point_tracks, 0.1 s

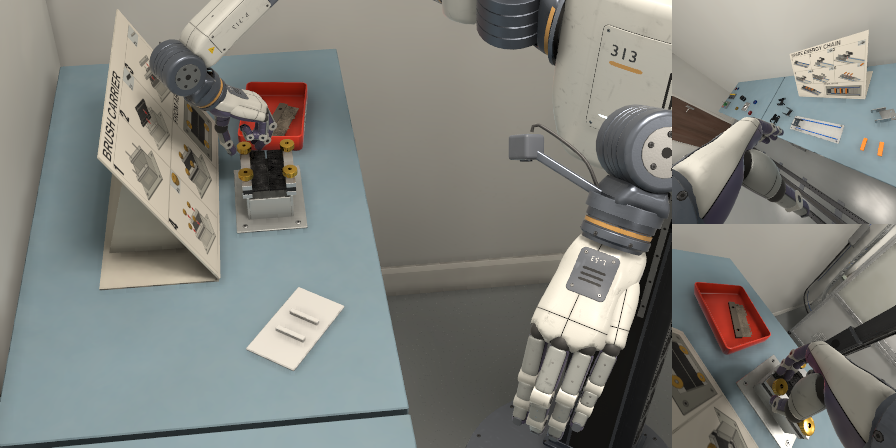R -158 -137 1722, 1 75 66, 88 -32 35, 31, tips 15 24 125, 23 70 125, 6 70 125, -10 40 66, -22 39 60. L 199 135 918, 1 75 67, 52 -57 63, 96, tips 15 12 123, 21 -106 124, 4 -106 125, -13 -107 122, -28 -104 102. Camera 1998, -1 -75 -66
0: (238.3, 84.4, 1.643)
1: (229.6, 147.4, 1.713)
2: (256.7, 138.8, 1.731)
3: (0.015, 0.024, 0.125)
4: (0.023, 0.070, 0.125)
5: (0.006, 0.070, 0.125)
6: (-0.010, 0.040, 0.066)
7: (-0.022, 0.039, 0.060)
10: (571.2, 277.5, 0.838)
11: (575.6, 330.1, 0.954)
12: (526.6, 414.3, 0.881)
13: (0.015, 0.012, 0.123)
14: (0.021, -0.106, 0.124)
15: (0.004, -0.106, 0.125)
16: (-0.013, -0.107, 0.122)
17: (-0.028, -0.104, 0.102)

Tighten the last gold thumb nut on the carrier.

0: (237.6, 84.6, 1.643)
1: (233.5, 150.9, 1.706)
2: (251.8, 135.9, 1.738)
5: (0.007, 0.070, 0.125)
6: (-0.010, 0.040, 0.065)
7: (-0.021, 0.039, 0.060)
10: (571.7, 276.9, 0.838)
11: (575.8, 329.7, 0.954)
12: (527.0, 413.8, 0.881)
